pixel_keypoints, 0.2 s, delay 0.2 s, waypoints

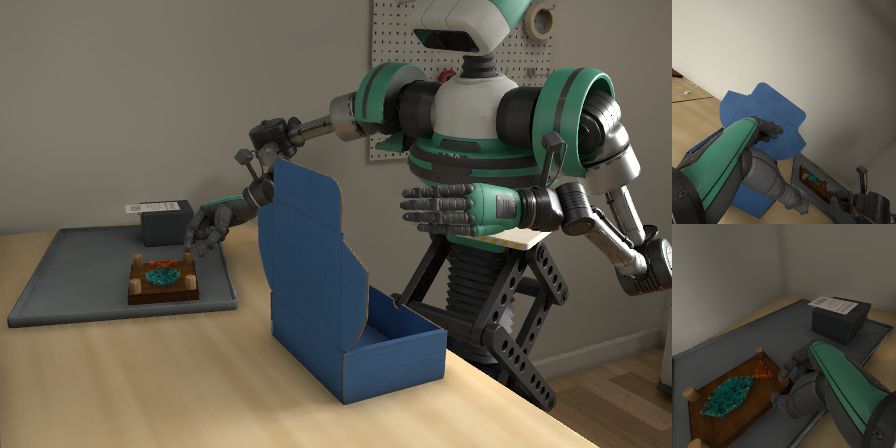R -269 45 1244, -47 84 -29, -75 -20 63, 13, tips 15 27 124, 17 65 124, 6 44 72, -10 40 63, -22 39 57. L 137 -37 987, -86 1 51, 51 1 86, 96, tips 15 12 123, 21 -106 124, 4 -106 125, -13 -107 122, -28 -104 102. Base. Camera 430, 1 -97 -26

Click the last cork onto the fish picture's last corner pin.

R392473503367553503355547505t500500500i497504502m500499503r500500502l501500502 L665460499601464499572461499 B500501500
